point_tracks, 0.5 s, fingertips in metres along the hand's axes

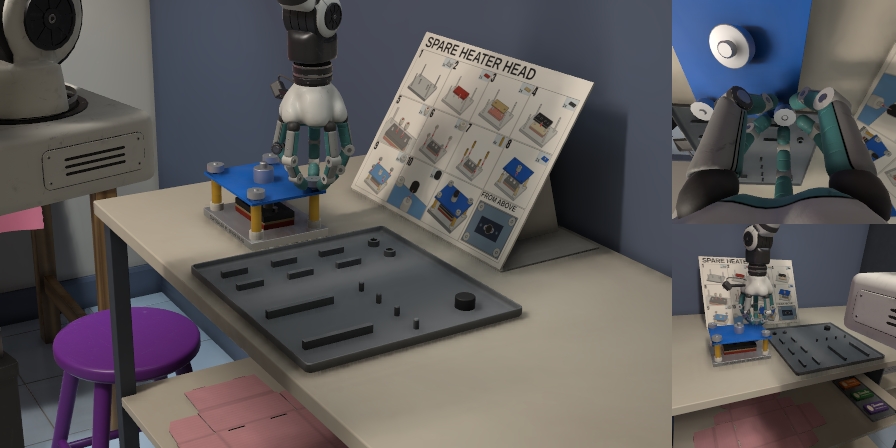R -35 -73 1731, 0 94 35, 94 12 -31, 34, tips 0 -25 146, 24 -8 146, 15 20 146, -15 20 147, -24 -8 147. Base. Camera 645, 1 -93 -36
0: (311.8, 99.9, 1.689)
1: (295.8, 173.6, 1.740)
2: (328.8, 177.4, 1.723)
3 thumb: (0.000, -0.025, 0.146)
4 index: (0.024, -0.008, 0.146)
5 middle: (0.015, 0.020, 0.146)
6 ring: (-0.015, 0.020, 0.147)
7 little: (-0.024, -0.008, 0.147)
base: (0.000, 0.000, 0.000)

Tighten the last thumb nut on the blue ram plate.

0: (312.1, 99.9, 1.689)
1: (298.9, 179.2, 1.714)
2: (325.5, 171.9, 1.748)
3 thumb: (0.000, -0.026, 0.147)
4 index: (0.023, -0.008, 0.146)
